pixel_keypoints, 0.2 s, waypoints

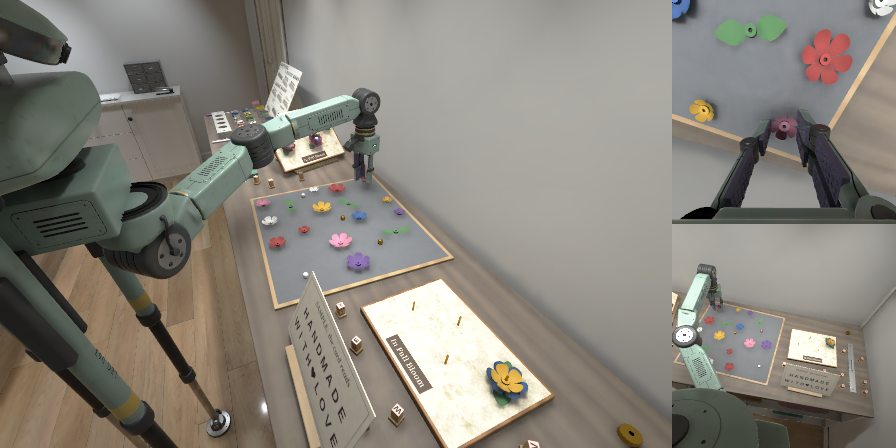R 98 -166 1065, 4 81 58, -66 -42 63, 33. Base. Camera 1406, -4 -81 -58

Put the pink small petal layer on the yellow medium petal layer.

R530374477534429481525422476 B500500500
